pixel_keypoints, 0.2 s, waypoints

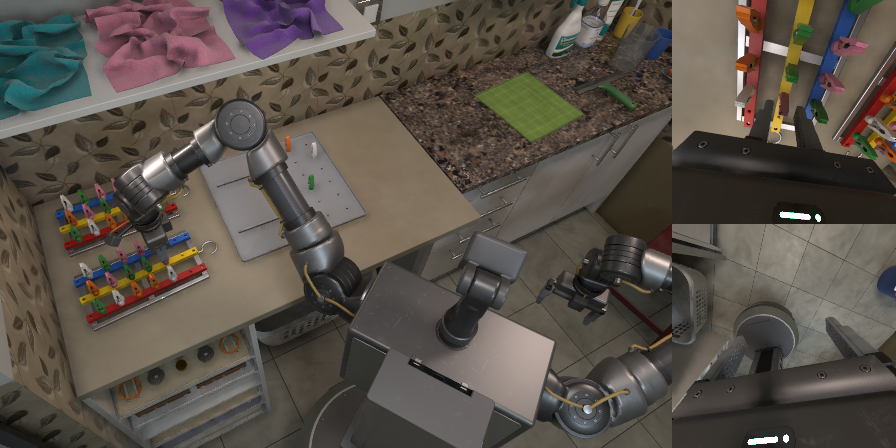R 578 216 1232, -5 58 81, 88 41 -23, 110. L -434 65 1199, -5 58 81, -52 -71 47, 30. Base. Camera 1977, 6 -58 -81

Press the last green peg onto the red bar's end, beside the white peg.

R747592500 L315482485325514487332536486 B500500500
